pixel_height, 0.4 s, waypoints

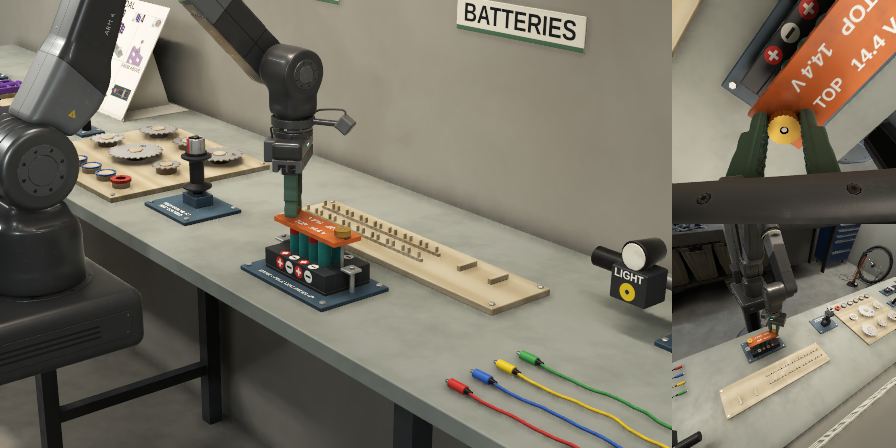R -66 587 1726, 0 100 -1, -14 -1 -99, 25. Camera 693, 0 34 94, 100 -1 0

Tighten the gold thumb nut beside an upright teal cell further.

R292206106500606499485
